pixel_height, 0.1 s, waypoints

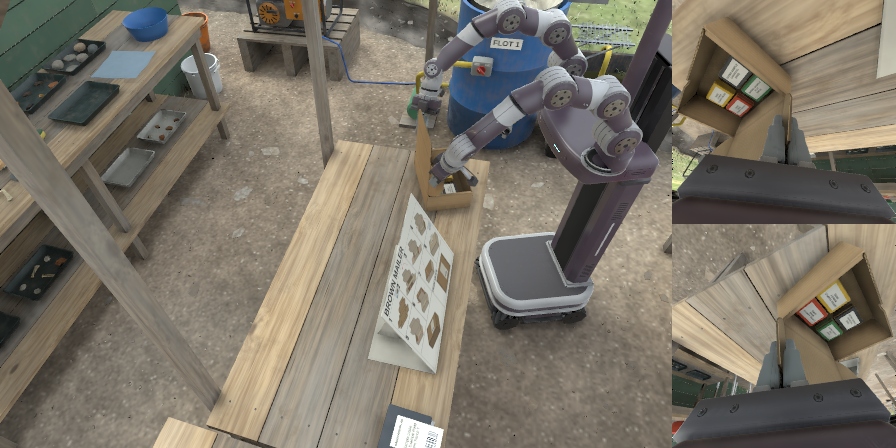R 218 1127 1380, -21 91 -35, 86 0 -51, 8. L 237 1127 1117, -25 91 32, -78 0 -62, 7. Base. Camera 1288, -6 76 65, 100 8 0

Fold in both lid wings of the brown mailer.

R423132162506576493501 L437176161494425492499 B500500501
